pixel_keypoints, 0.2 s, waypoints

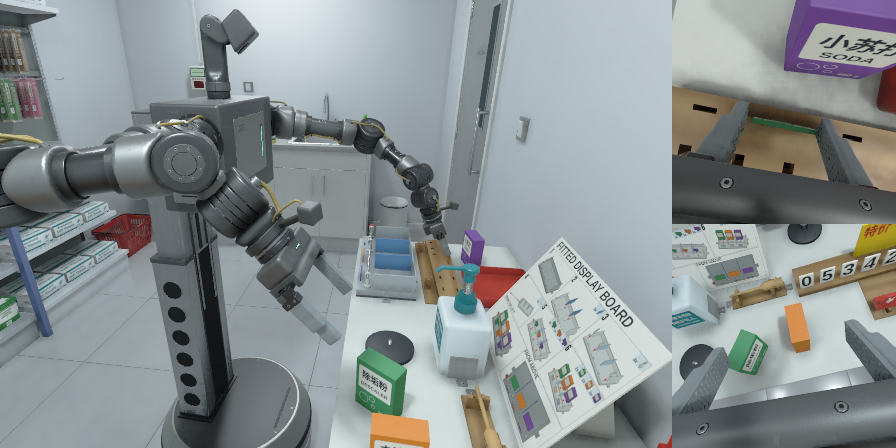R 2 121 539, 68 72 17, -17 37 -91, 110. L 399 86 1354, 44 85 29, -12 38 -92, 65. Base. Camera 607, 1 -93 -38

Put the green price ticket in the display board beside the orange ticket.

R443536500 L596492500610541504606527496 B500500500
